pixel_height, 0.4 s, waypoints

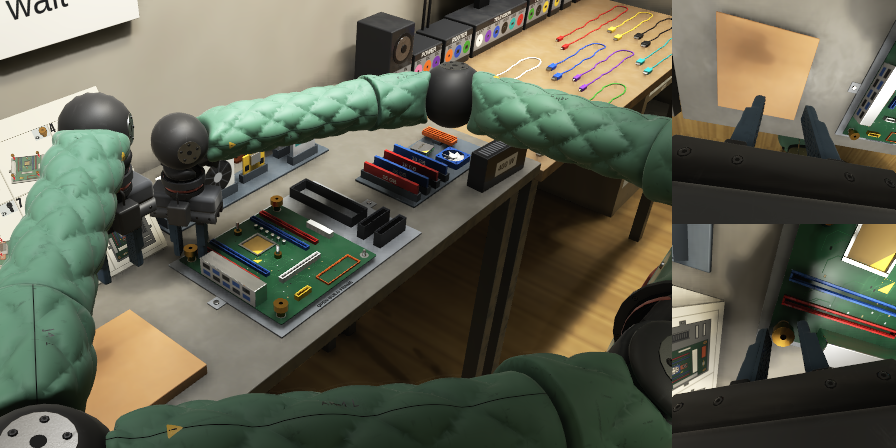R -222 785 1041, 0 100 0, 99 0 -16, 31. L -273 648 819, 1 100 0, 65 -1 76, 42. Camera 823, 2 57 82, 100 -3 0

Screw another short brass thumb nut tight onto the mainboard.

R190247038499400500500 L119264175
